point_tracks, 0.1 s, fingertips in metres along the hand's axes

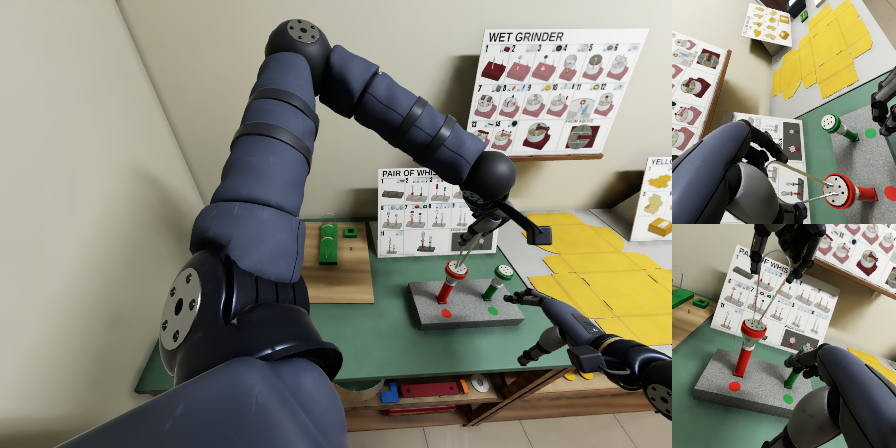R 361 206 506, -24 51 82, 18 -81 56, 96, tips 15 -12 123, 21 106 124, 4 106 125, -13 107 122, -28 104 102. L 303 25 550, -7 59 80, -90 31 -31, 32, tips 15 -13 125, 16 -74 125, 6 -46 62, -10 -43 56, -22 -42 51. Base. Head 61 42. Camera 679, 0 -75 -67
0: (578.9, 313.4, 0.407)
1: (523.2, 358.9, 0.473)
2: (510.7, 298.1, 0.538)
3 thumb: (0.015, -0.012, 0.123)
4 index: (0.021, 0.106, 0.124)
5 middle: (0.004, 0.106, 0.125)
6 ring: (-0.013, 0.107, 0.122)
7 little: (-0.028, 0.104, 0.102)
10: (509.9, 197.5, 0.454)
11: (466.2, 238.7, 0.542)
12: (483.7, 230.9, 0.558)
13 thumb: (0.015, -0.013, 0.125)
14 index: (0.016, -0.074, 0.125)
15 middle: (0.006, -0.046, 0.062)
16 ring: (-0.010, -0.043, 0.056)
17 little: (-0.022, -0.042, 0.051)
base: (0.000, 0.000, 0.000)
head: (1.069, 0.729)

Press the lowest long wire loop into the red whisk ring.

0: (578.9, 313.5, 0.407)
1: (523.3, 359.0, 0.473)
2: (510.7, 298.1, 0.538)
10: (506.8, 202.0, 0.461)
11: (466.7, 240.9, 0.551)
12: (479.1, 235.3, 0.563)
13 thumb: (0.014, -0.025, 0.123)
14 index: (0.016, -0.065, 0.123)
15 middle: (0.006, -0.045, 0.063)
16 ring: (-0.010, -0.042, 0.056)
17 little: (-0.021, -0.041, 0.051)
